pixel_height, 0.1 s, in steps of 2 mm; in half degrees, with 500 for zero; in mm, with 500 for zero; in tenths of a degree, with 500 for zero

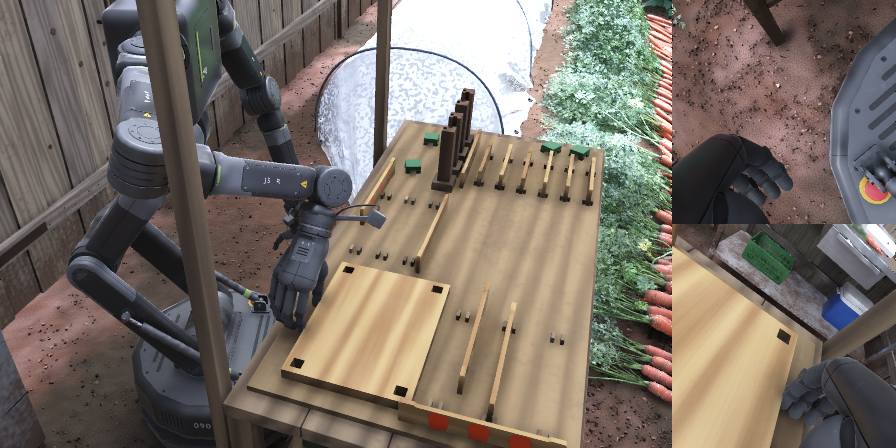R -54 779 847, -1 100 0, -43 0 -90, 52, tips 13 14 125, 20 82 126, 4 81 125, -12 80 122, -27 83 109. L -177 1260 1648, -64 76 9, -75 -65 12, 42, tips 15 -18 125, 21 -75 125, 4 -75 125, -12 -76 122, -27 -78 109. Base. Camera 1672, -1 57 82, 100 1 0

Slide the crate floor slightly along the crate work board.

R307309447500499499501t507498500i502497500m500500499r500500500l500499500 L283251206500500500499t500500499i500500500m500500500r500500500l500500500 B500500500
